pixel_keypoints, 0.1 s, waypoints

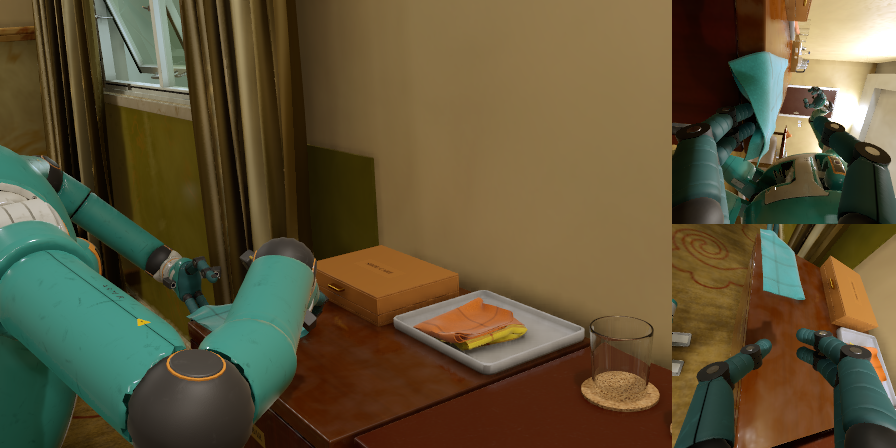R -64 142 1071, -3 39 92, 70 -65 30, 27, tips 0 -23 146, 12 21 147, -12 22 146. L -234 140 1453, 60 25 -76, -2 -95 -32, 65, tips 0 42 146, 12 -41 147, -12 -40 146. Base. Camera 520, -7 -96 -26

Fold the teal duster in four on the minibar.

R451612500440669499466631501t500500500i500501500m500500500 L349580500375582501378635499t500494500i500506500m500506500 B500500500
